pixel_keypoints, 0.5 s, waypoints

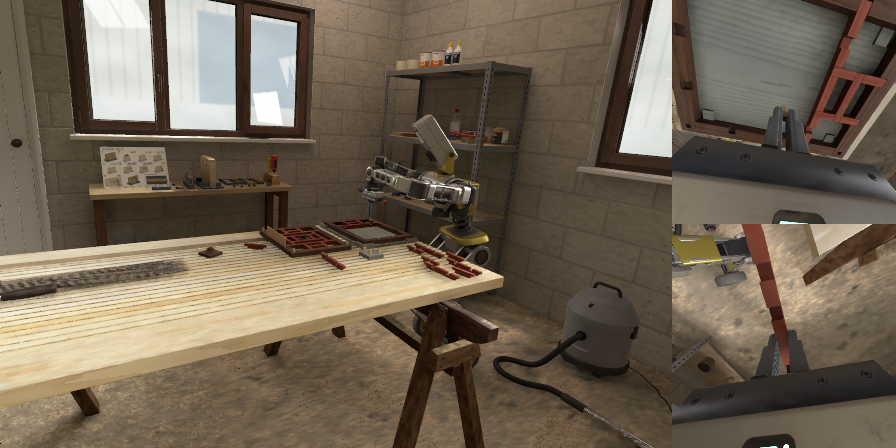R 243 -152 2411, -5 97 26, -96 2 -28, 13. L 172 -48 2052, -6 97 25, -51 -24 82, 7. Base. Camera 1312, 6 -97 -25

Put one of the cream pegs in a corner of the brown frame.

R542429500542459499539459501 L535443568532476564533477570 B500500500
